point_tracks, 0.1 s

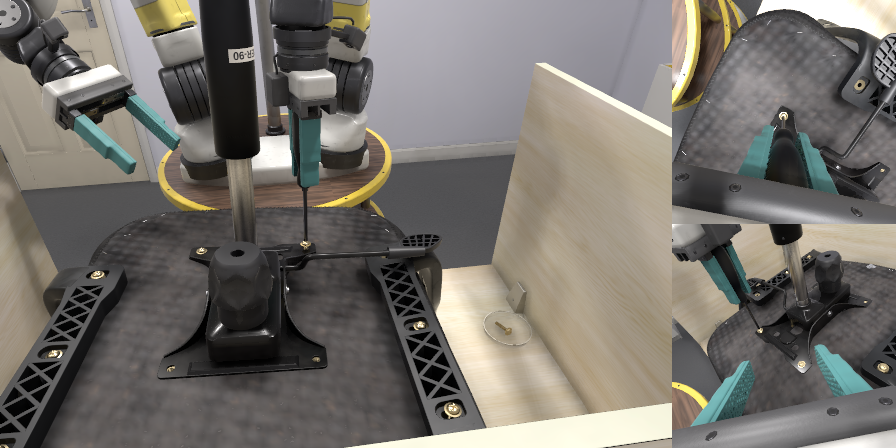R -270 -106 660, 74 67 0, -46 51 -73, 74. L -43 -73 642, -1 86 51, 39 47 -79, 27. Camera 645, -2 -83 -56
0: (87.3, 94.3, 0.660)
1: (172.2, 137.8, 0.694)
2: (122.7, 163.2, 0.626)
10: (302.3, 84.4, 0.581)
11: (310.0, 177.6, 0.624)
12: (298.7, 164.7, 0.661)

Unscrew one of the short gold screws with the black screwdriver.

0: (87.4, 94.2, 0.660)
1: (172.3, 137.7, 0.694)
2: (122.9, 163.1, 0.626)
10: (301.8, 80.9, 0.579)
11: (305.8, 170.9, 0.632)
12: (302.5, 165.3, 0.648)
